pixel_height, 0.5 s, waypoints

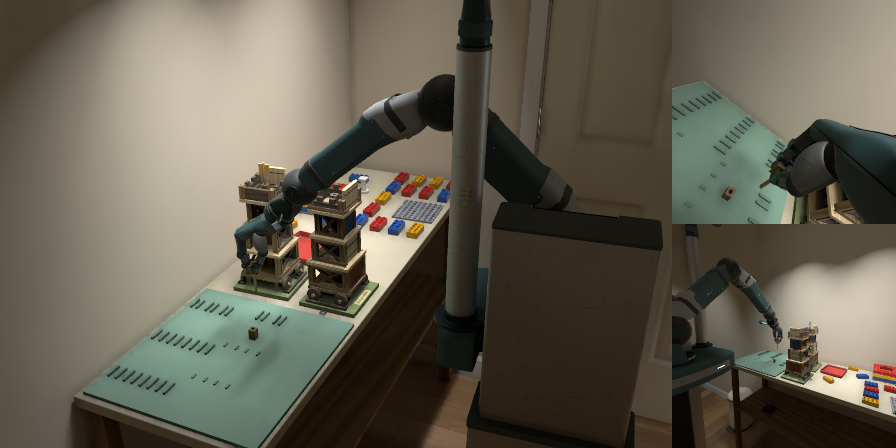R -207 753 1334, -6 100 -5, -87 -2 49, 0, tips 16 40 124, 21 52 125, 4 54 125. Base. Camera 931, -1 44 90, 100 3 0

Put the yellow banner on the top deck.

R252267178500500500500t501509497i500495498m500496498 B624510600
